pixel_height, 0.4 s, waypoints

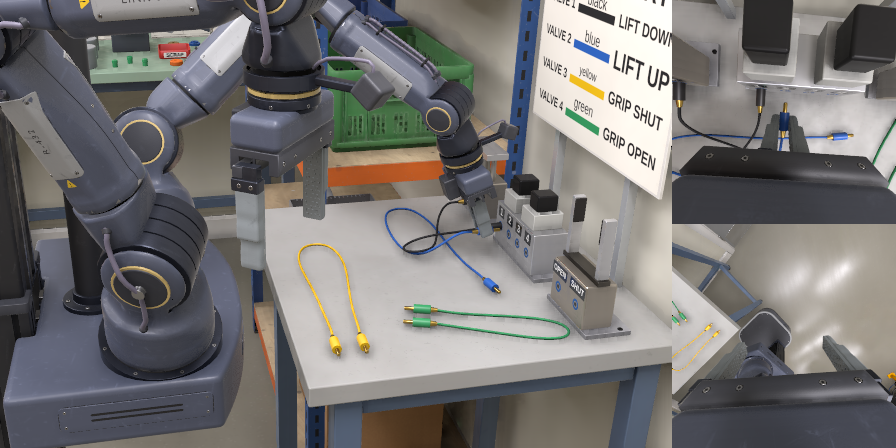R -42 334 727, 0 100 0, -41 0 -91, 110. L 255 604 1335, 33 94 7, 21 0 -98, 13. Base. Camera 663, 0 41 91, 100 -1 0

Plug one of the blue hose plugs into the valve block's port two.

R284228330 L485231048500499500487
